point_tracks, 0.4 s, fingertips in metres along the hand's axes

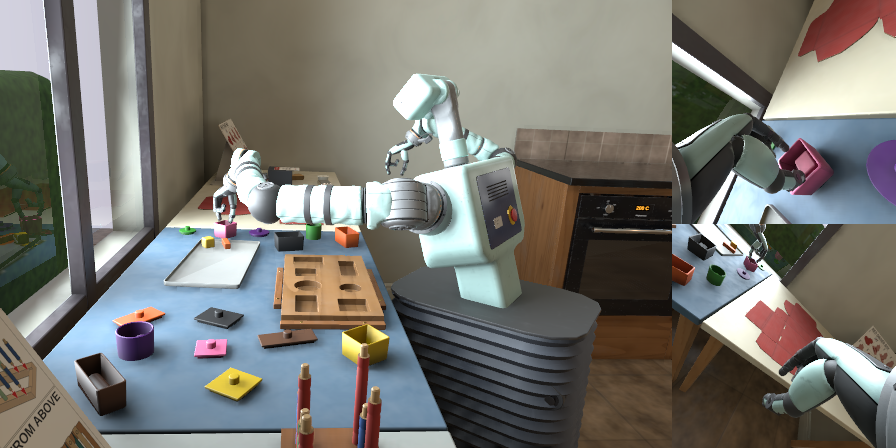R 207 -181 1756, -5 96 26, -99 -8 9, 18, tips 13 18 104, 12 61 105, 6 36 62. L -330 -17 1499, -4 96 26, 84 18 -52, 18, tips 13 -18 104, 13 -61 105, 5 -36 60. Base. Camera 1247, 5 -96 -26
0: (397.5, 136.1, 1.725)
1: (400.1, 171.3, 1.754)
2: (389.1, 170.5, 1.758)
3 thumb: (0.013, 0.018, 0.104)
4 index: (0.012, 0.061, 0.105)
5 middle: (0.006, 0.036, 0.062)
10: (223.4, 177.3, 1.468)
11: (228.7, 218.3, 1.489)
12: (219.4, 216.1, 1.509)
13 thumb: (0.013, -0.018, 0.104)
14 index: (0.013, -0.061, 0.105)
15 middle: (0.005, -0.036, 0.060)
base: (0.000, 0.000, 0.000)

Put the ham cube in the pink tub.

0: (397.5, 136.2, 1.725)
1: (400.1, 171.3, 1.755)
2: (389.1, 170.6, 1.758)
5 middle: (0.006, 0.037, 0.062)
10: (223.3, 169.8, 1.462)
11: (228.7, 211.1, 1.483)
12: (219.3, 208.9, 1.503)
15 middle: (0.005, -0.037, 0.062)
